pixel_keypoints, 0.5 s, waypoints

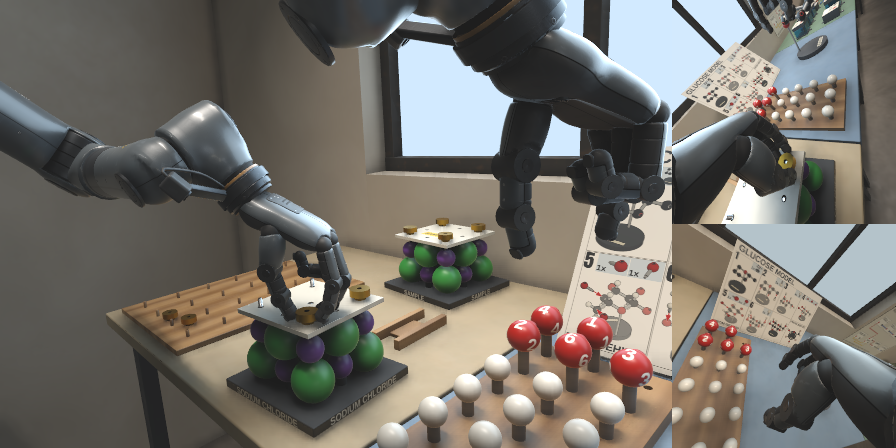R 168 4 340, 8 98 20, 97 -12 20, 40, tips 17 8 124, 27 84 125, 6 44 75, -13 40 67. L -36 95 544, 7 98 20, -99 4 13, 19, tips 17 -30 123, 25 -68 124, 6 -64 124, -13 -40 66. Base. Camera 329, -8 -98 -20

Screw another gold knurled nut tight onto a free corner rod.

R738242501700514502768499499t500500500i500500500m500500500r500500500 L459469499459624500478624501t502483495i500507499m500508497r500500494 B500500500
